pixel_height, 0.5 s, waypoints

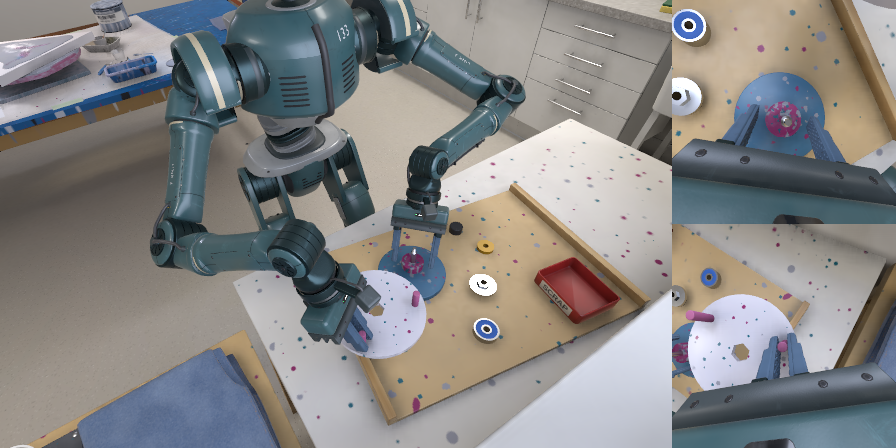R 6 568 295, 39 91 -16, -39 1 -92, 12. L 125 657 525, -13 89 -43, -96 0 29, 68. Base. Camera 722, -5 72 70, 100 6 0

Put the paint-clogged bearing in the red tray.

R361338154500500500488 L412258063500500500468 B500500500
